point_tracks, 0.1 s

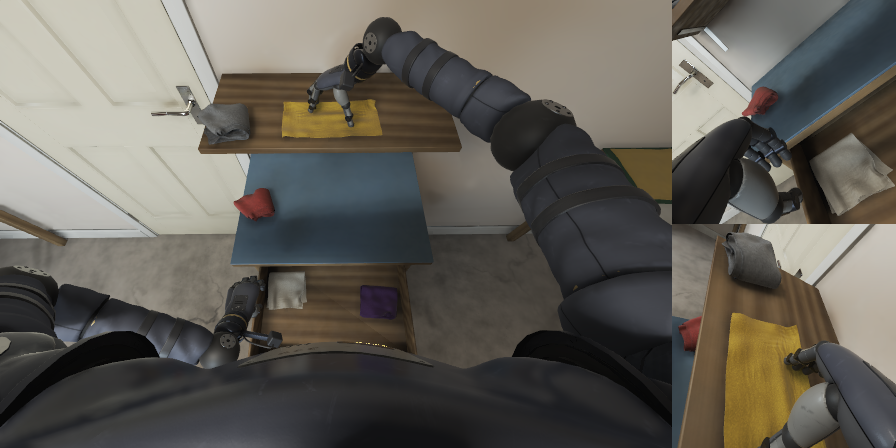R -14 -283 673, -1 47 88, -87 -44 22, 96, tips 15 -12 123, 21 104 125, 4 106 126, -13 107 121, -28 105 102. L -214 205 726, 0 28 96, 1 96 -28, 34, tips 15 -22 124, 21 -72 126, 4 -71 125, -13 -72 122, -27 -74 109. Base. Head 0 62. Camera 1601, 0 -47 -88
0: (329.3, 67.7, 0.567)
1: (349.4, 121.7, 0.660)
2: (310.7, 106.0, 0.686)
3: (0.015, -0.012, 0.123)
4: (0.021, 0.104, 0.125)
5: (0.004, 0.106, 0.126)
6: (-0.013, 0.107, 0.121)
7: (-0.028, 0.105, 0.102)
10: (244.4, 296.0, 0.611)
11: (257.8, 306.6, 0.719)
12: (259.3, 286.4, 0.734)
13: (0.015, -0.022, 0.124)
14: (0.021, -0.072, 0.126)
15: (0.004, -0.071, 0.125)
16: (-0.013, -0.072, 0.122)
17: (-0.027, -0.074, 0.109)
base: (0.000, 0.000, 0.000)
head: (-0.002, 1.080)

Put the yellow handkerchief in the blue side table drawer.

0: (329.3, 70.1, 0.571)
1: (349.2, 123.5, 0.665)
2: (310.8, 107.8, 0.690)
4: (0.021, 0.106, 0.125)
5: (0.004, 0.106, 0.125)
6: (-0.013, 0.106, 0.122)
7: (-0.028, 0.104, 0.102)
10: (244.4, 296.0, 0.611)
11: (257.8, 306.7, 0.719)
12: (259.3, 286.4, 0.734)
14: (0.021, -0.072, 0.125)
16: (-0.013, -0.072, 0.121)
